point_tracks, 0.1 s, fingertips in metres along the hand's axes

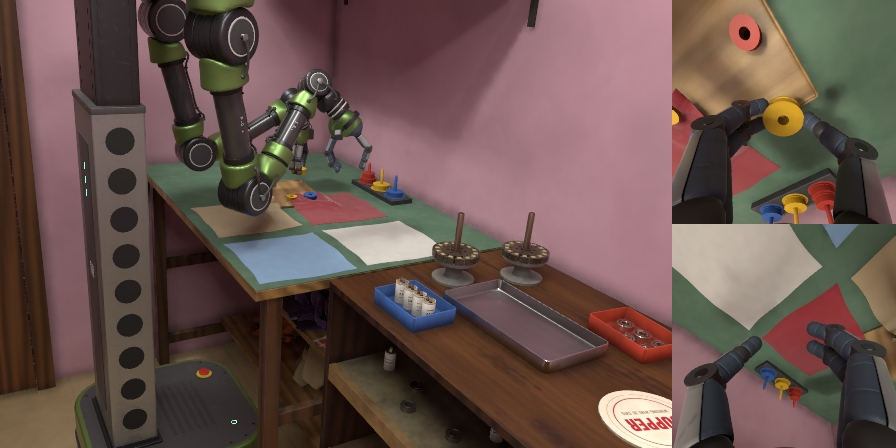R 37 -161 1770, 11 88 46, -98 2 19, 49, tips 0 -34 145, 12 33 146, -12 33 146. L -121 -186 2150, -7 94 35, 27 -32 91, 36, tips 0 27 145, 12 -25 146, -12 -26 147. Base. Camera 1445, 6 -94 -35
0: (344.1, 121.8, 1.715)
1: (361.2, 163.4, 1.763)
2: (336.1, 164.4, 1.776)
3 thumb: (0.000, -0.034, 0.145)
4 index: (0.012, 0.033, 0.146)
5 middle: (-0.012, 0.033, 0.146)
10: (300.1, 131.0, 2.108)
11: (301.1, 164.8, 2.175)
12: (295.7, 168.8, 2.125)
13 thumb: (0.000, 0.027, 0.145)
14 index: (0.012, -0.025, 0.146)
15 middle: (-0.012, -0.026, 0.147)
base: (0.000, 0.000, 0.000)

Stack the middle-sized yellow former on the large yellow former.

0: (344.2, 121.8, 1.715)
1: (361.3, 163.4, 1.763)
2: (336.0, 164.4, 1.776)
4 index: (0.012, 0.033, 0.147)
5 middle: (-0.012, 0.033, 0.147)
10: (309.6, 127.4, 2.102)
11: (310.0, 162.0, 2.162)
12: (305.6, 164.7, 2.125)
13 thumb: (0.000, 0.015, 0.142)
14 index: (0.012, -0.015, 0.143)
15 middle: (-0.012, -0.015, 0.144)
